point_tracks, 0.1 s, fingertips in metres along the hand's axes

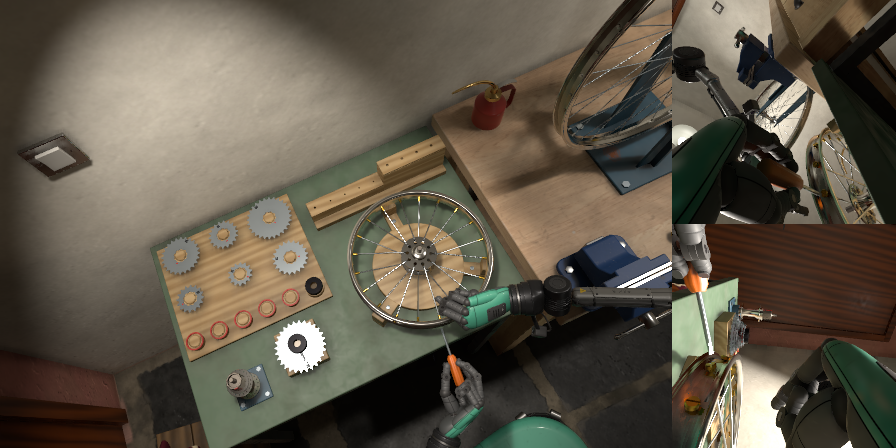R 219 156 1038, -71 -26 66, -67 56 -49, 0, tips 21 44 80, 17 48 125, 6 44 75, -10 40 66, -23 39 60. L 254 307 1071, -25 -95 20, -96 27 11, 11, tips 14 -33 124, 23 -59 126, 6 -58 125, -10 -43 56, -22 -42 50. Base. Camera 1181, -11 -39 -91
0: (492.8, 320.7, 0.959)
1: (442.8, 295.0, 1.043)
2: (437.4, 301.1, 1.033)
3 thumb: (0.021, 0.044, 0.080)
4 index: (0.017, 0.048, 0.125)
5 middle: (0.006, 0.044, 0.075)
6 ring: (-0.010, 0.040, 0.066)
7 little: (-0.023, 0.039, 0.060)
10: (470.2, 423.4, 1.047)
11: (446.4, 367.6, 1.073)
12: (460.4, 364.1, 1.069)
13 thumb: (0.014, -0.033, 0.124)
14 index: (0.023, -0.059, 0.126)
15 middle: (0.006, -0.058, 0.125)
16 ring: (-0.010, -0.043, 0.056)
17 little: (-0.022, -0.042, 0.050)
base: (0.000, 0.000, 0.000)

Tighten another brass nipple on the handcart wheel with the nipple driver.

0: (493.0, 320.6, 0.959)
1: (442.9, 295.0, 1.043)
2: (437.5, 301.1, 1.033)
4 index: (0.017, 0.048, 0.124)
6 ring: (-0.010, 0.040, 0.067)
10: (469.4, 422.9, 1.049)
11: (448.9, 366.2, 1.076)
12: (457.5, 364.8, 1.066)
13 thumb: (0.016, -0.052, 0.117)
14 index: (0.021, -0.045, 0.120)
15 middle: (0.006, -0.050, 0.122)
